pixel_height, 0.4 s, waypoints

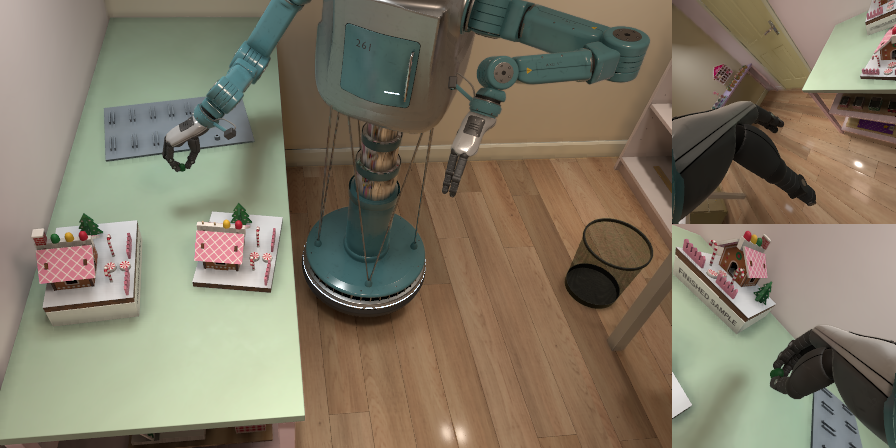R -334 1025 1138, -10 99 -4, -96 -11 -27, 9, tips 15 35 124, 24 60 125, 7 58 125. L 307 849 953, 0 100 0, 41 0 91, 96, tips 15 12 123, 21 -106 124, 4 -106 125. Base. Camera 1162, 4 73 68, 100 -6 0

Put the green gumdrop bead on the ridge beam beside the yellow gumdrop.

R192179153501465502491t501508498i499495498m500497499 L455172313 B500500500
